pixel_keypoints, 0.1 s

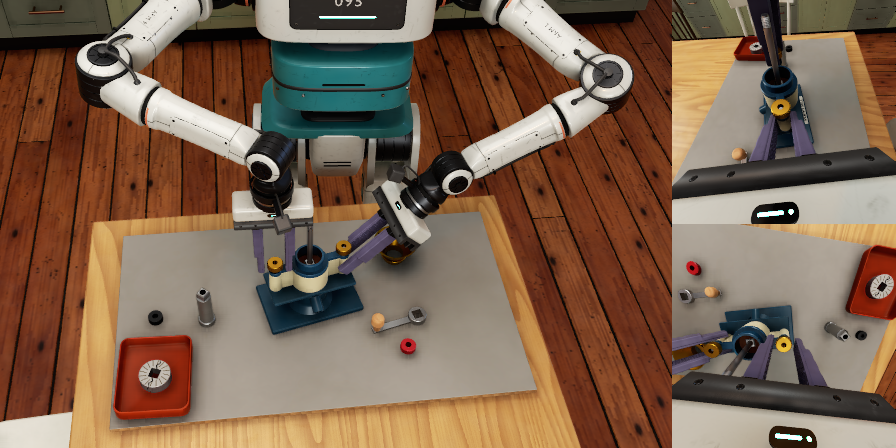R -108 69 1406, -3 66 75, -99 5 -9, 37. L 14 68 1471, -73 61 32, -33 -72 61, 22. Base. Camera 1254, 3 -66 -75

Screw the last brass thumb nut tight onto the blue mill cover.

R437489500452547506424566494 L555494500505547495509559504 B500500500
